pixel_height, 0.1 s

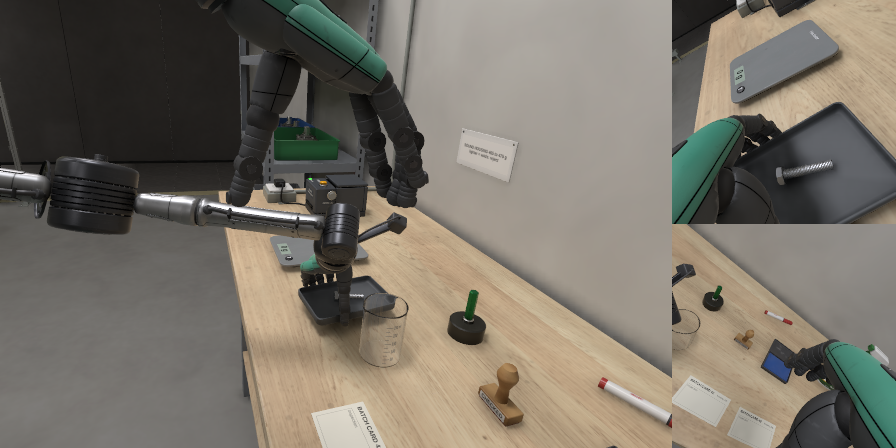R -7 83 285, 0 100 0, 95 0 32, 96, tips 15 -12 123, 21 106 124, 4 106 125, -13 107 122, -28 104 102. L 31 398 629, 19 98 9, 39 1 -92, 96, tips 0 11 121, 23 -111 120, 4 -110 122, -13 -109 119, -29 -106 101. Camera 432, 2 37 93, 100 -6 0

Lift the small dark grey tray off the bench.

R318187349 L338295043500500500495t501469504i499513503m500510502r501511502l499498498
